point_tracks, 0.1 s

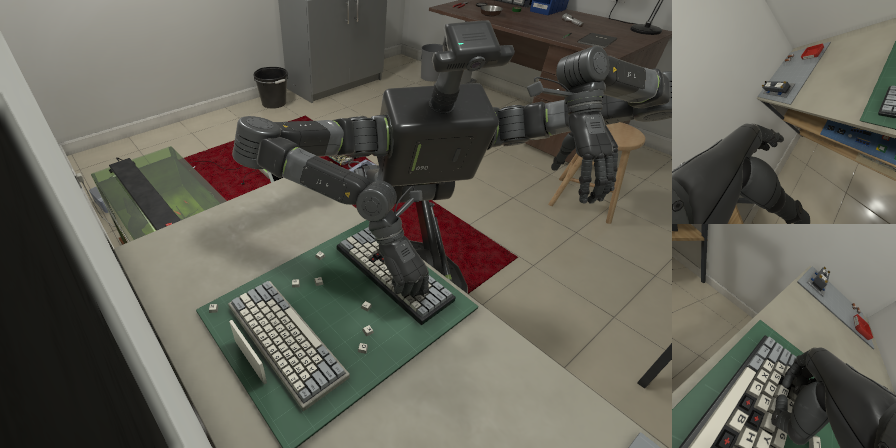R 157 144 938, -1 71 70, 62 55 -56, 4, tips 18 32 107, 18 59 109, 6 44 68, -10 41 61, -21 40 55. L 490 -90 877, 2 76 65, -13 -64 76, 96, tips 15 12 123, 21 -106 124, 4 -106 125, -13 -107 122, -28 -104 102. Base. Camera 754, -2 -76 -65
0: (412.9, 251.4, 0.854)
1: (401.7, 283.8, 0.944)
2: (409.3, 290.7, 0.931)
3: (0.018, 0.032, 0.107)
4: (0.018, 0.059, 0.109)
5: (0.006, 0.044, 0.068)
6: (-0.010, 0.041, 0.061)
7: (-0.021, 0.040, 0.055)
10: (591.5, 127.5, 0.799)
11: (555.0, 164.8, 0.920)
12: (586.0, 196.2, 0.833)
13: (0.015, 0.012, 0.123)
14: (0.021, -0.106, 0.124)
15: (0.004, -0.106, 0.125)
16: (-0.013, -0.107, 0.122)
17: (-0.028, -0.104, 0.102)
base: (0.000, 0.000, 0.000)

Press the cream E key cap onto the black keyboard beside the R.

0: (413.2, 251.6, 0.853)
1: (402.3, 284.3, 0.943)
2: (409.3, 290.5, 0.931)
3: (0.018, 0.033, 0.107)
4: (0.018, 0.058, 0.109)
5: (0.006, 0.044, 0.069)
7: (-0.021, 0.040, 0.056)
10: (591.4, 127.5, 0.799)
11: (555.0, 164.8, 0.920)
12: (586.0, 196.2, 0.833)
